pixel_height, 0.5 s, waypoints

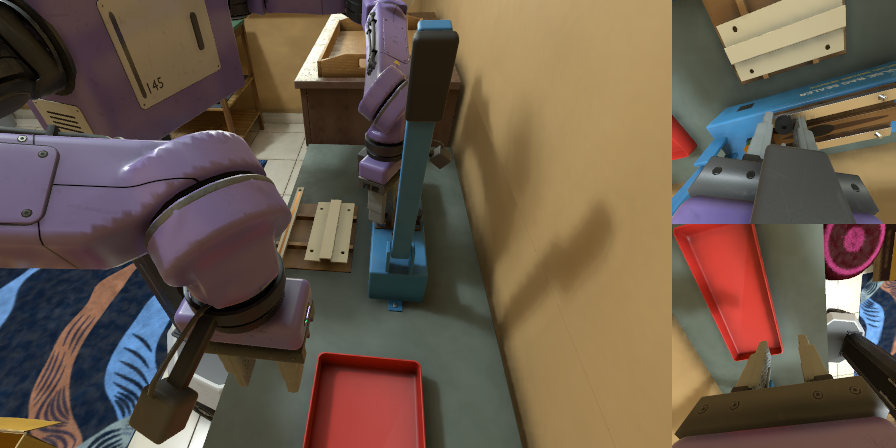R -80 339 159, 0 100 0, -99 0 13, 40. L 69 422 499, 0 100 0, 56 0 83, 32. Base. Camera 524, -3 67 74, 100 4 0

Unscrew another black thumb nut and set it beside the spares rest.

R269369185 L381209101500499500487 B500500500
